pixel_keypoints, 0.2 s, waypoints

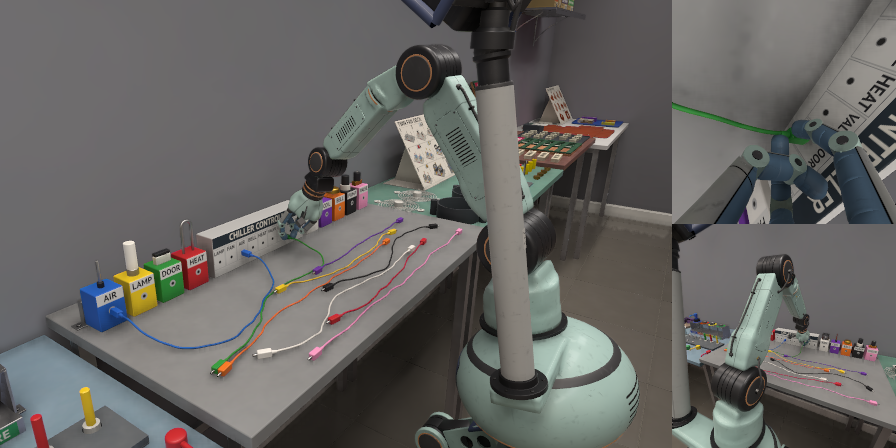R -122 32 1356, -40 73 55, -72 -63 30, 17, tips 0 28 102, 15 9 148, -3 -3 142. Base. Camera 1354, 1 -94 -34

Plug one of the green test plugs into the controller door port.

R471467501461524500449509502t500500498i507502498m489506502 B500500500
